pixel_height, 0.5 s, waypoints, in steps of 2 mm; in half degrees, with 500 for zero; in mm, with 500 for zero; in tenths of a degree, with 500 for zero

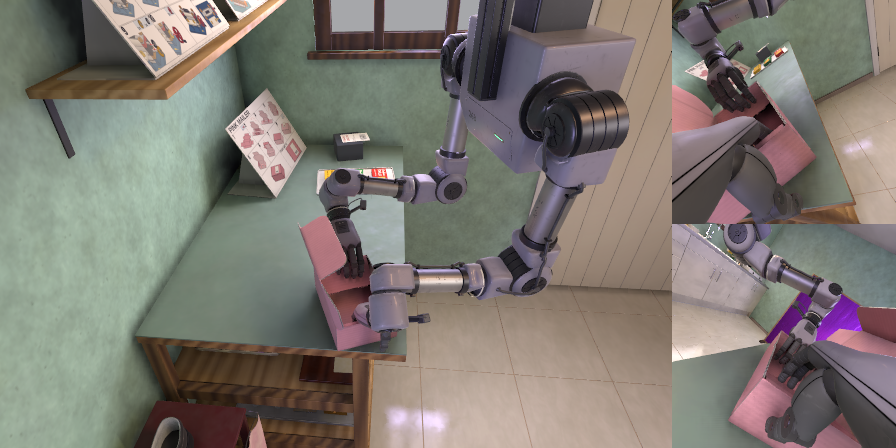R 20 796 905, 7 95 -31, 21 -32 -92, 46, tips 15 18 124, 23 79 125, 5 80 125, -13 77 122, -34 75 110. L 73 836 701, 0 100 0, 20 0 -98, 44, tips 15 -17 124, 23 -76 125, 5 -78 125, -13 -76 122, -34 -76 109. Base. Camera 1653, -2 58 81, 100 4 0

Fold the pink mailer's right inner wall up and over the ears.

R354268428500500500499t500499500i500498500m500499500r500499500l500501500 L379317443524492506490t500497500i500503500m500503500r500503500l501502500 B500500500
